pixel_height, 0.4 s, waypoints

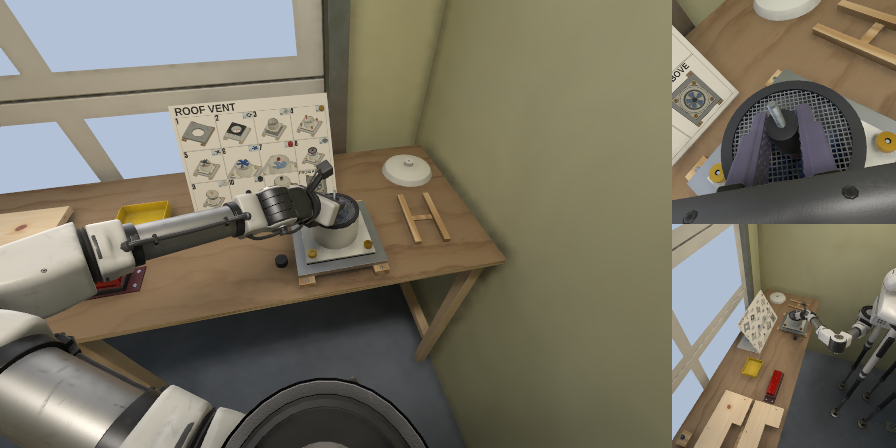R -2 464 504, 45 57 69, 83 0 -55, 22. Base. Camera 605, 0 73 68, 100 0 0

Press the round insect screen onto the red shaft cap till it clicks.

R334203138500500500478 B500500500
